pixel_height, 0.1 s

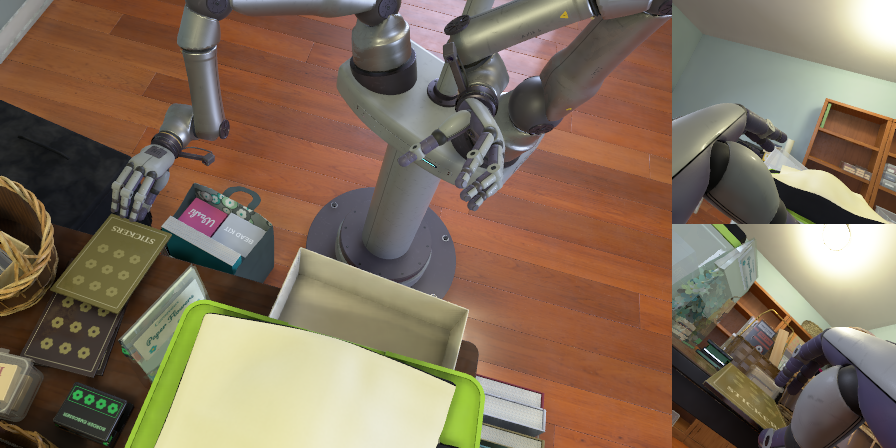R -305 1009 598, -33 50 -80, -9 -86 -50, 48, tips 16 19 137, 25 83 138, 6 84 138, -15 84 134. L 206 626 465, -71 24 -66, -48 52 71, 106, tips 17 12 136, 28 -115 137, 5 -116 138, -18 -116 134. Camera 1033, 9 86 51, 99 -10 0

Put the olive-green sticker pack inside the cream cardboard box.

R137217005493499502501t500500500i500500500m500500500r500500500 L434171408
